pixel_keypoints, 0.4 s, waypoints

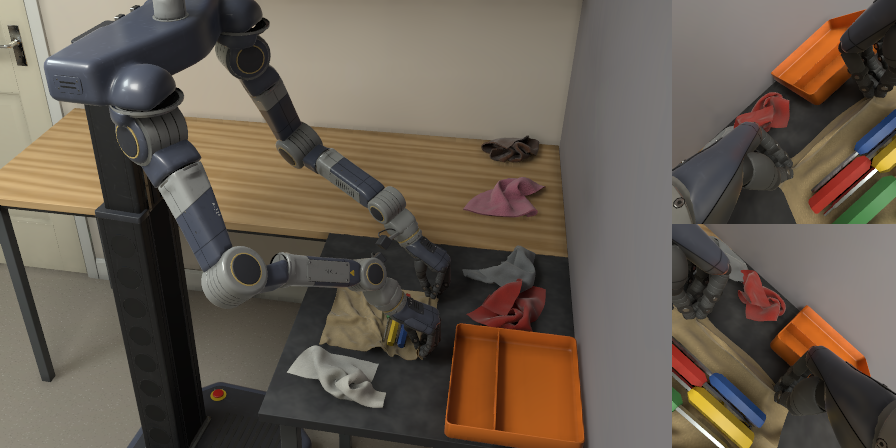R 185 258 1647, 7 82 57, 100 -4 -7, 0, tips 14 40 125, 20 50 126, 4 50 125, -12 47 122, -28 49 110. L 225 162 1795, 5 88 48, -92 -15 36, 0, tips 13 -40 125, 18 -52 126, 5 -50 125, -13 -47 122, -28 -49 109. Base. Camera 1129, -1 -84 -54

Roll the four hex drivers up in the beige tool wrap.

R569602499569667497581665496t504523490i500487495m500494497r500500500 L581525500582591498590592498t505476490i501514494m500505497r500500500l500500500 B500500500
